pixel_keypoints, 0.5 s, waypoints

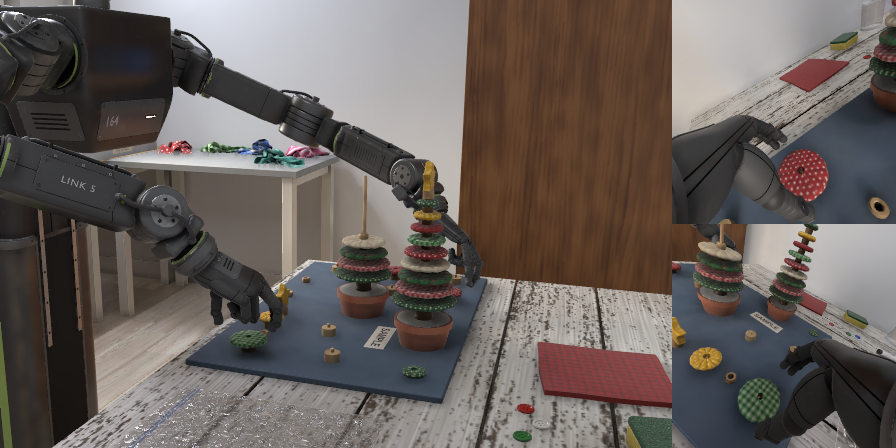R -127 134 987, 3 85 53, 99 4 -12, 66, tips 13 1 105, 20 79 106, 5 79 105, -9 34 56, -18 33 50. L 195 93 1241, -17 98 -10, -89 -11 45, 74, tips 12 4 105, 20 -83 106, 5 -83 106, -8 -34 55, -18 -33 50. Base. Camera 409, 1 -98 -22

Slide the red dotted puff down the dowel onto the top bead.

R400536500381639499437644500i500500501m500500500r500500500l500500500 L617496495583589494630601496t500495500i499503500m500504500r500500499l500500500 B500500501
